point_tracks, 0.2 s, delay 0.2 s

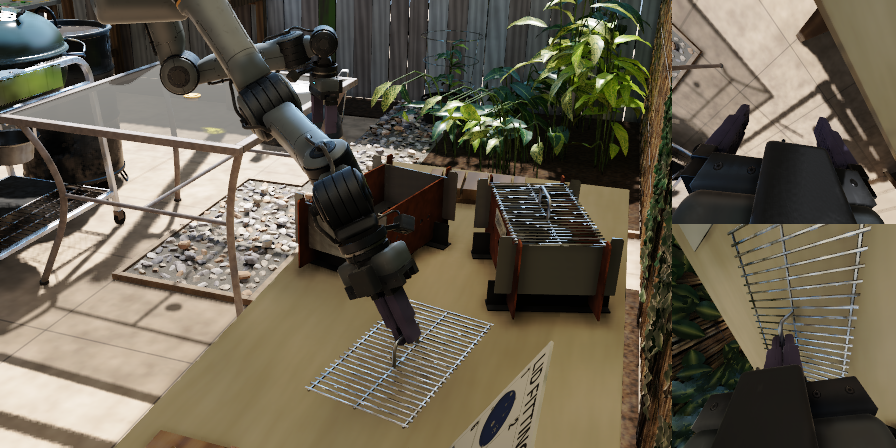R 98 151 1046, 43 90 11, -74 28 62, 5. L -31 -261 1942, 0 91 40, 34 38 -86, 94. Base. Camera 661, 0 -91 -40
0: (369.1, 254.7, 1.034)
1: (412.9, 330.0, 1.039)
2: (398.4, 333.4, 1.054)
10: (322.7, 75.9, 1.894)
11: (330.3, 128.0, 1.893)
12: (315.9, 116.3, 1.991)
base: (0.000, 0.000, 0.000)

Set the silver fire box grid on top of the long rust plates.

0: (367.3, 196.0, 1.073)
1: (407.8, 269.4, 1.079)
2: (396.9, 272.7, 1.092)
10: (322.8, 75.8, 1.894)
11: (330.4, 127.9, 1.893)
12: (316.0, 116.2, 1.991)
